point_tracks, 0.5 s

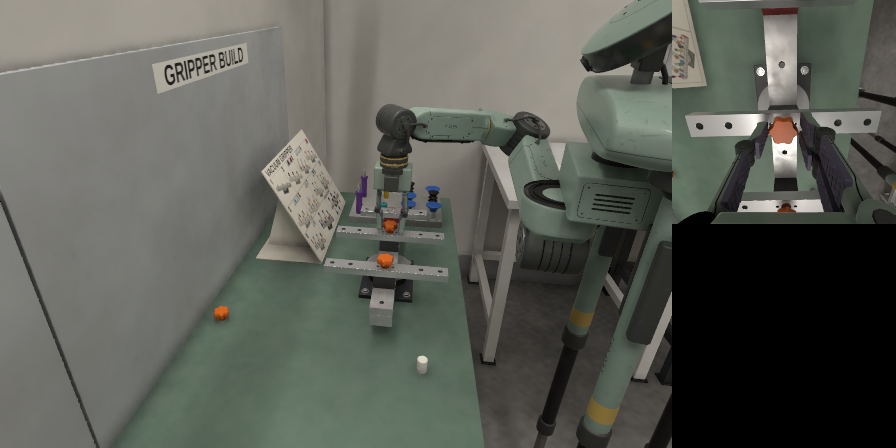R 133 -3 1060, 1 89 45, 98 8 -19, 40. Base. Camera 644, -1 -89 -45
0: (392.1, 175.1, 1.006)
1: (377.5, 220.6, 1.066)
2: (402.2, 222.7, 1.055)
base: (0.000, 0.000, 0.000)

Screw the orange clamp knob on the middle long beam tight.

0: (392.2, 175.0, 1.007)
1: (383.8, 226.2, 1.039)
2: (395.6, 217.0, 1.083)
